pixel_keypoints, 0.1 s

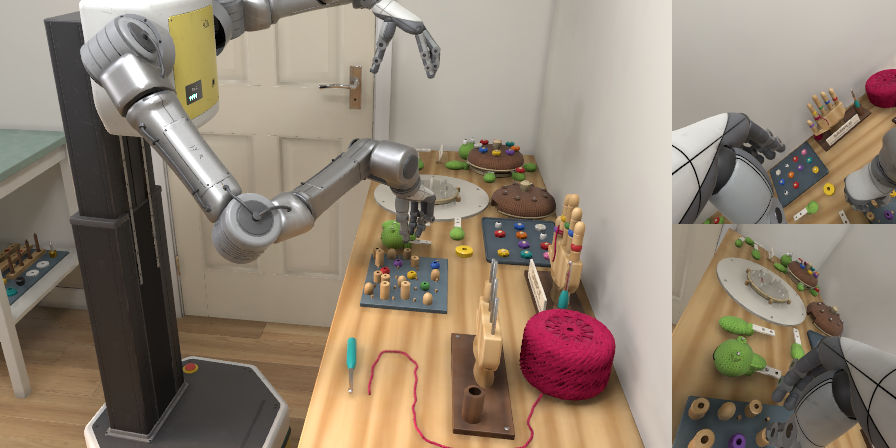R 169 21 1453, 0 90 43, 59 -35 73, 22, tips 15 32 135, 25 69 135, 7 69 135, -11 44 72. L 141 -329 1369, 0 90 43, -98 -10 20, 104, tips 9 10 133, 25 -112 135, 6 -113 135, -11 -113 131. Base. Camera 731, 0 -90 -43

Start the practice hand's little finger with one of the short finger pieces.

R574445521566522519576510522t500499500i500501500m500500500r500500500 L567181500 B500500500
